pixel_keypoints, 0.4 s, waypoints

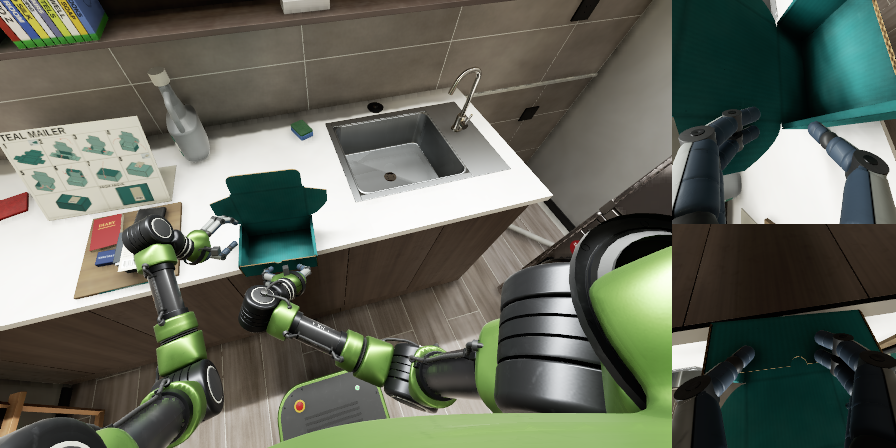R -148 137 828, -23 -13 96, -96 18 -20, 66, tips 0 -42 146, 12 42 147, -12 41 147. L -309 28 832, 49 -28 82, -3 94 34, 53, tips 0 35 145, 12 -34 147, -12 -35 147. Base. Camera 1742, 0 -55 -84

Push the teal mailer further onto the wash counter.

R445590552459563544428573545t500499500i500500500m500499500 L339529527381535518387506498t500500500i500500500m500500500 B500500500
